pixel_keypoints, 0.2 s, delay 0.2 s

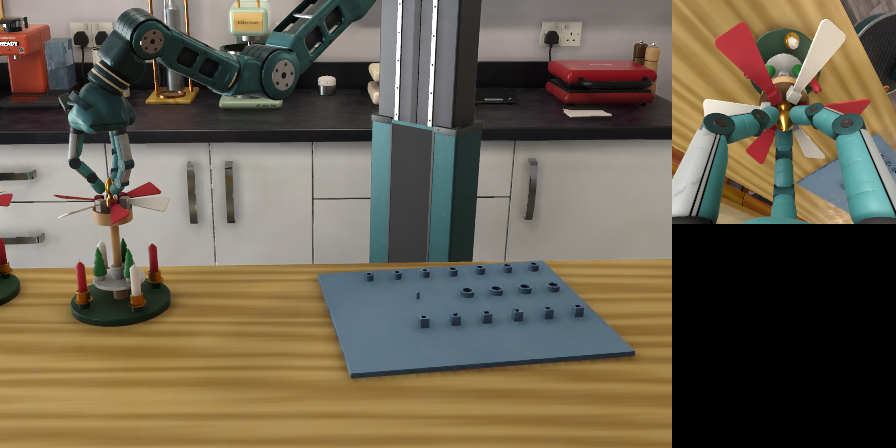R -361 -64 1275, 0 94 35, 93 -13 35, 12, tips 0 -14 151, 13 8 151, -12 7 151. Base. Camera 600, 1 -94 -35

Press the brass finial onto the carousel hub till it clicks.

R268341504262454502290448505t501526482i467479471m534480470 B500500500
